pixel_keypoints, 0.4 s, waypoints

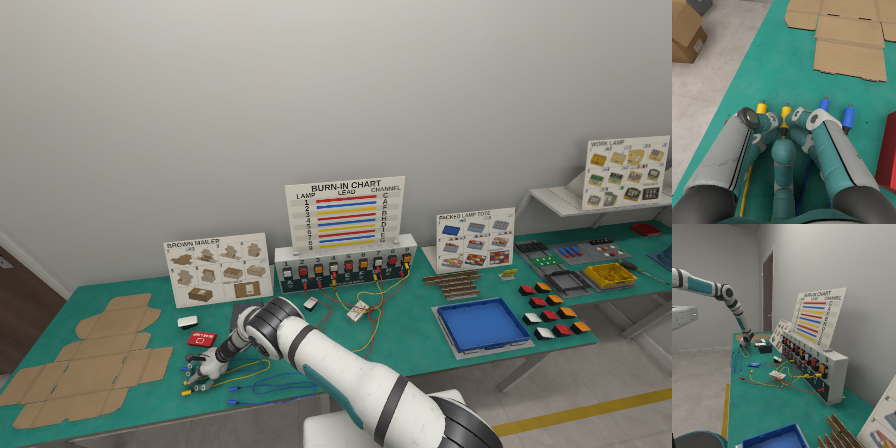R -501 551 890, -73 66 17, 24 2 97, 19, tips 0 -16 147, 16 -5 147, 10 11 146, 12 -17 93, -14 -7 146. Base. Camera 1010, 0 -77 -64

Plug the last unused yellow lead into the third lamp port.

R381701501354737496364724507t500500500i501500500m499508504r501499500l493508501 B500500500
